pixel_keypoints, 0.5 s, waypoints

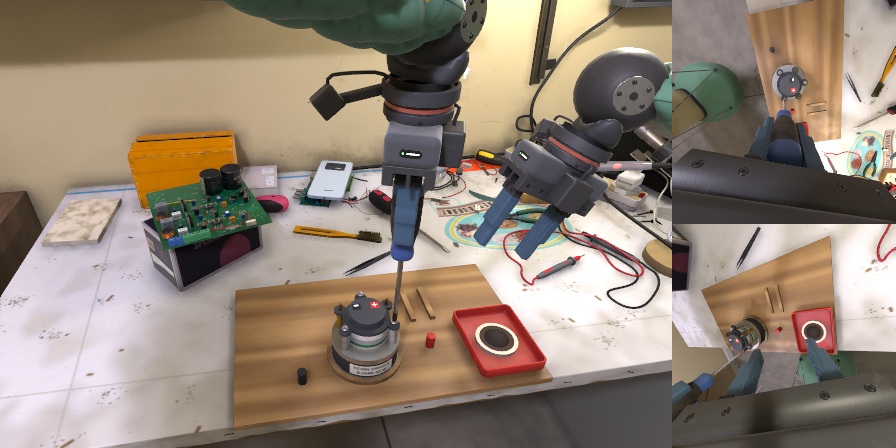R 216 22 576, -42 79 44, 89 27 37, 60. L 74 -1 482, -1 83 56, 22 -54 81, 29. Camera 1261, 1 -83 -56

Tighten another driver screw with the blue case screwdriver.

R728406500 L580343508569496483567511532
